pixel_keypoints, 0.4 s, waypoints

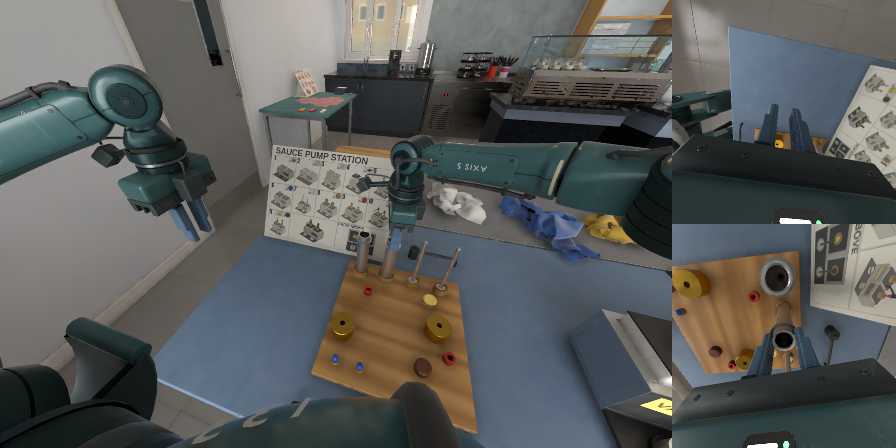R 137 39 534, 0 78 63, 17 -62 77, 29. L -245 10 399, 0 78 63, 34 -59 73, 17. Base. Camera 519, 0 -78 -63

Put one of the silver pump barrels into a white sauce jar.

R570429435560505465559497425 B500500500
